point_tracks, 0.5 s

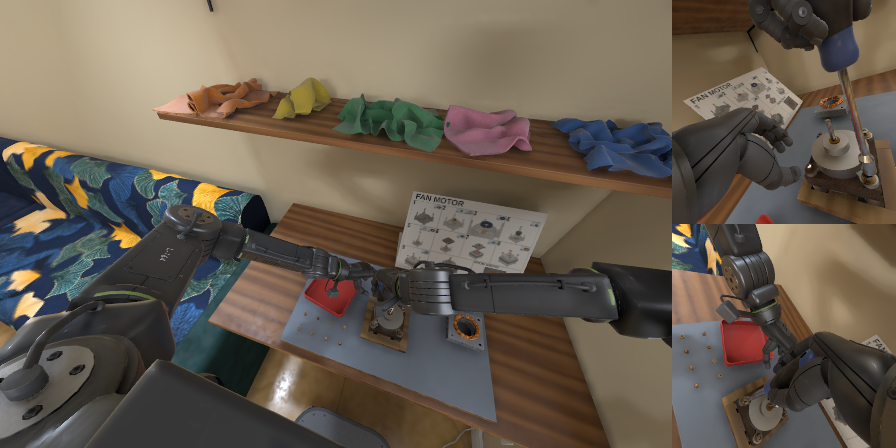R 106 176 536, -7 76 65, -22 -65 73, 20, tips 12 22 105, 20 53 106, 6 56 105, -8 36 47, -18 35 43. L 107 195 672, 42 75 51, -87 50 -2, 26, tips 12 -20 104, 20 -59 106, 5 -58 105, -8 -34 55, -18 -33 50. Base. Camera 754, 0 -70 -71
0: (390.9, 264.8, 0.458)
1: (382.4, 304.2, 0.521)
2: (376.4, 289.5, 0.550)
3: (0.012, 0.022, 0.105)
4: (0.020, 0.053, 0.106)
5: (0.006, 0.056, 0.105)
6: (-0.008, 0.036, 0.047)
7: (-0.018, 0.035, 0.043)
10: (355.9, 261.5, 0.611)
11: (364.1, 291.9, 0.671)
12: (377.3, 284.3, 0.673)
13: (0.012, -0.020, 0.104)
14: (0.020, -0.059, 0.106)
15: (0.005, -0.058, 0.105)
16: (-0.008, -0.034, 0.055)
17: (-0.018, -0.033, 0.050)
base: (0.000, 0.000, 0.000)

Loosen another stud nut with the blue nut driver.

0: (392.1, 265.2, 0.455)
1: (379.4, 300.0, 0.528)
2: (378.7, 290.6, 0.546)
3: (0.013, 0.032, 0.102)
4: (0.020, 0.051, 0.105)
5: (0.005, 0.050, 0.103)
6: (-0.009, 0.035, 0.047)
10: (355.5, 261.4, 0.611)
11: (363.8, 291.8, 0.672)
12: (377.0, 284.1, 0.673)
14: (0.020, -0.059, 0.105)
15: (0.005, -0.059, 0.105)
16: (-0.008, -0.034, 0.056)
17: (-0.018, -0.033, 0.049)
